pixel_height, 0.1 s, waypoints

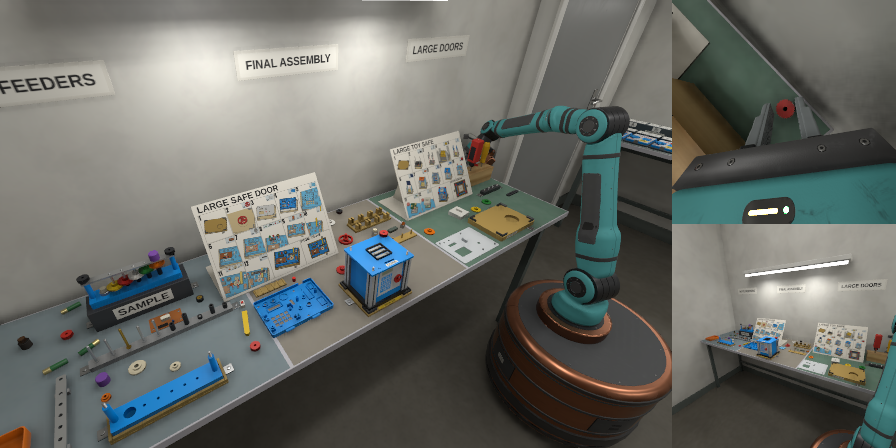R 675 743 1654, -52 86 -2, -3 0 100, 31. Base. Camera 771, 1 56 83, 100 -1 0

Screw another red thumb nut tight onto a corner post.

R460167018500500500500 B500500500
